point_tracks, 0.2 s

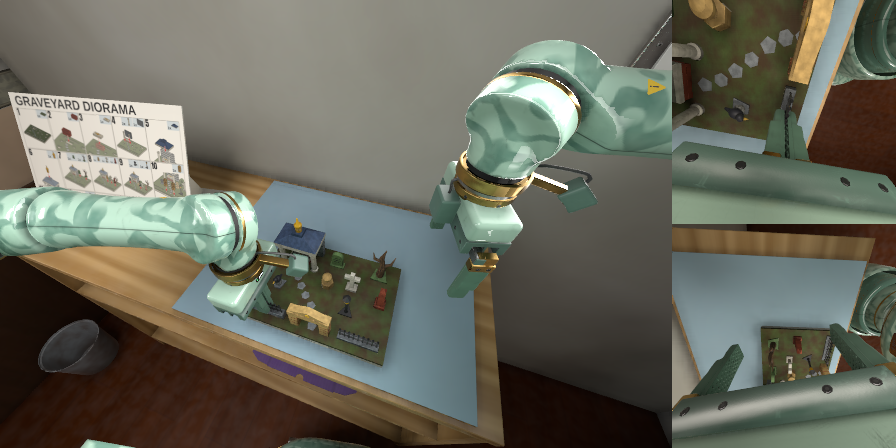R 162 42 365, 0 67 74, -6 74 -67, 110. L -128 144 447, 5 68 73, -32 71 -63, 2. Base. Camera 1281, 0 -67 -74
0: (481.5, 188.0, 0.276)
1: (436.4, 218.9, 0.409)
2: (458.0, 292.5, 0.322)
10: (241.5, 266.1, 0.359)
11: (260.4, 308.8, 0.440)
12: (266.6, 297.7, 0.454)
base: (0.000, 0.000, 0.000)

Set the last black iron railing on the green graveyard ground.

0: (481.5, 188.0, 0.276)
1: (436.4, 218.9, 0.409)
2: (457.9, 292.6, 0.322)
10: (243.4, 268.1, 0.360)
11: (260.5, 309.2, 0.442)
12: (266.2, 298.9, 0.455)
